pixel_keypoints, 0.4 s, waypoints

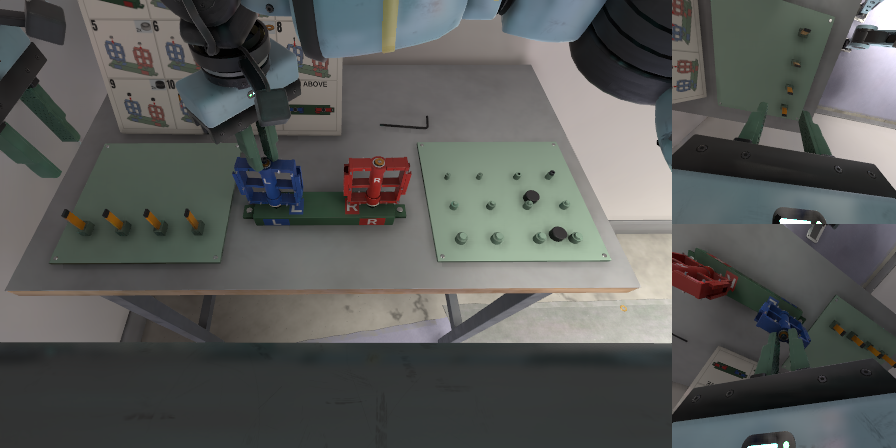R -94 -88 411, 0 51 86, -72 60 -35, 14. L -323 -86 371, -1 50 87, 0 87 -50, 45. Base. Head 0 60. Camera 444, 0 -50 -87

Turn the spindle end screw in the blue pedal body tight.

R401266499433394488418399511 L128236500208422497233355503 B500500500 E500500
